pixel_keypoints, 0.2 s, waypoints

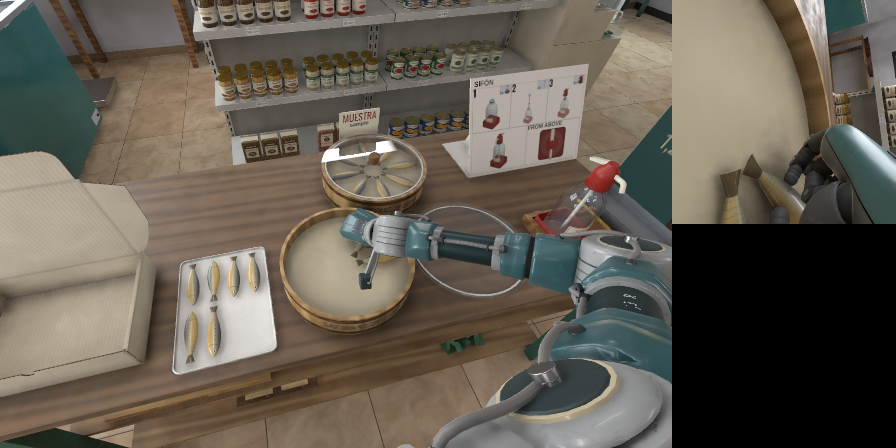R 70 39 821, 29 23 93, -85 -39 36, 11, tips 17 28 107, 17 65 108, 6 44 66, -10 42 59, -22 41 53. Base. Camera 1498, 0 -65 -76

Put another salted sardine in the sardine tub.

R515503492534524491520514494t500499500i500501500m500500500l500500500 B500500500
